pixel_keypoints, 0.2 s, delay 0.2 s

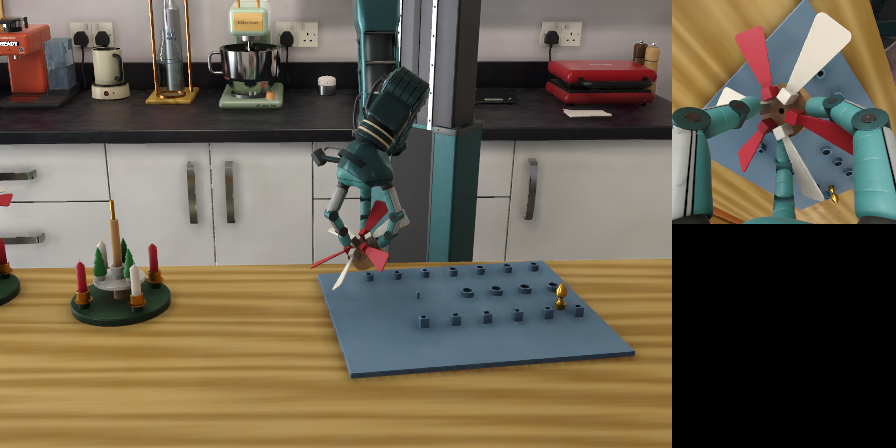R 48 18 1329, 0 94 35, 89 -16 43, 51, tips 0 -35 152, 29 17 152, -29 17 152. Base. Camera 600, 1 -94 -35

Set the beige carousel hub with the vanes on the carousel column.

R472374484452485484494475485t500499500i503502501m498501500 B500500500
